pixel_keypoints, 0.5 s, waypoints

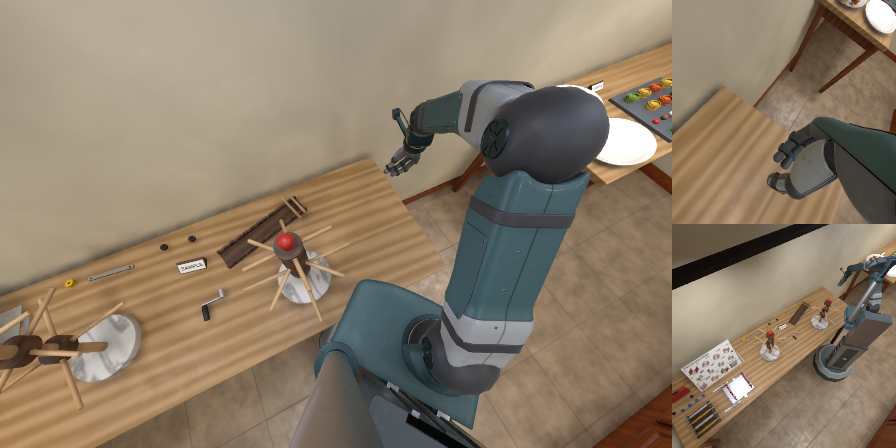R 184 -179 781, -57 45 69, 76 -2 65, 16, tips 15 32 124, 23 62 125, 7 63 125. Base. Camera 1737, 0 -43 -90

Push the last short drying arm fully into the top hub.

R523402624502436608506436600t500501500i500500500m500499500
